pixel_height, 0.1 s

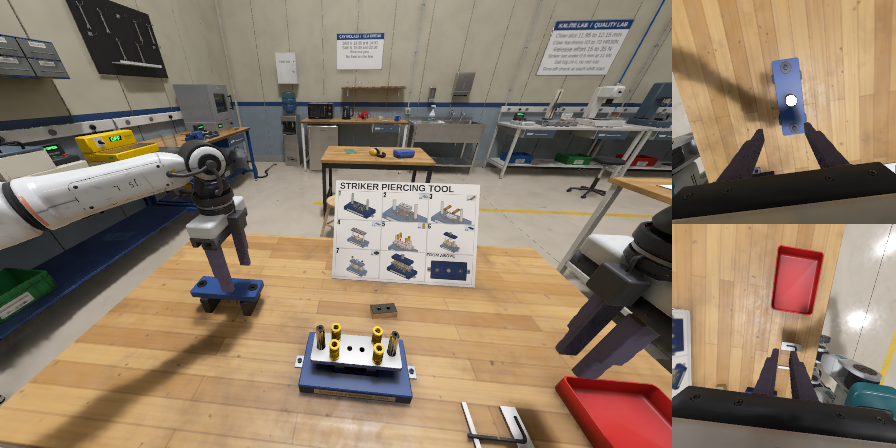R 338 320 174, 0 100 0, -9 0 -100, 20. L -230 361 388, -1 100 1, 9 -1 100, 74. Base. Camera 499, 0 51 86, 100 0 0

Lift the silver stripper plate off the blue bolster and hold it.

R578357178 L252278142499500500500 B500500500
